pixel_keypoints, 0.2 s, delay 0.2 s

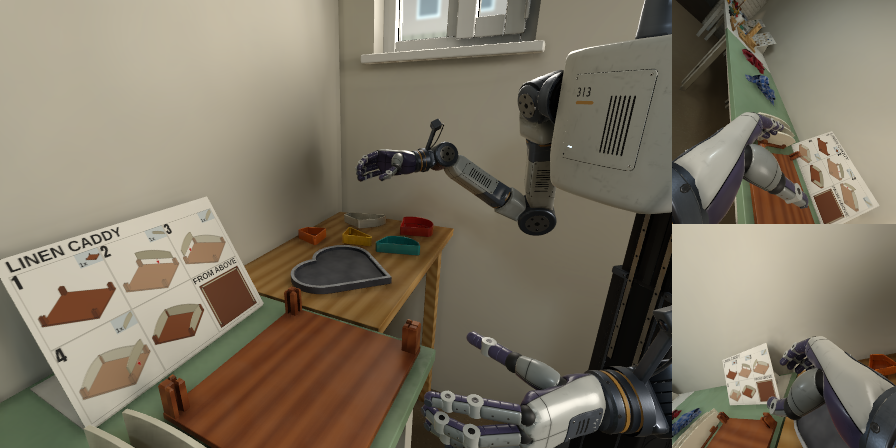R 92 -133 948, -61 54 -58, -79 -38 48, 53, tips 15 13 124, 21 80 126, 4 81 125, -12 81 122, -27 87 109. L 138 165 415, -78 -20 59, 62 -35 70, 96, tips 15 12 123, 21 -106 124, 4 -106 125, -13 -107 122, -28 -104 102. Base. Camera 494, -2 -94 -33

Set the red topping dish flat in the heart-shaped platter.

R565396580540435629531427624t500514500i500486500m500487500r500487500l500486500 L744798500 B500500500
